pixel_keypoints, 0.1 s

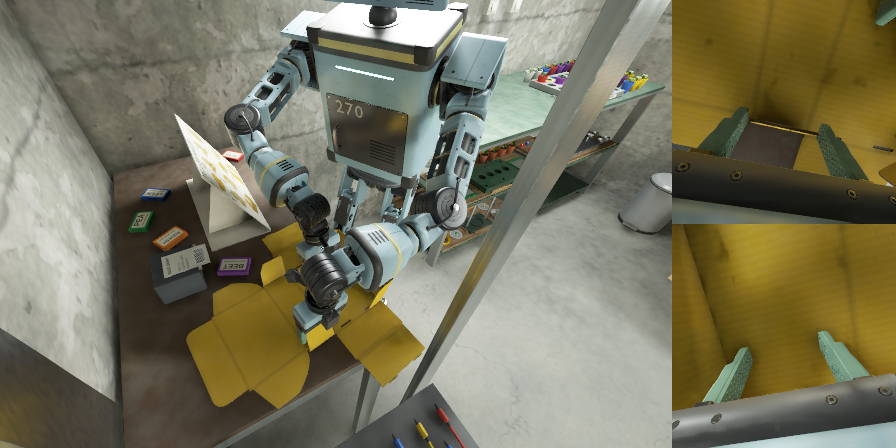R -34 140 869, 12 83 54, -79 42 -46, 77. L -41 243 723, -9 69 72, 78 -40 47, 81. Base. Camera 719, 2 -72 -69

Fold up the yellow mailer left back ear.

R481525511502561513472588510 L490630484507644492467689481
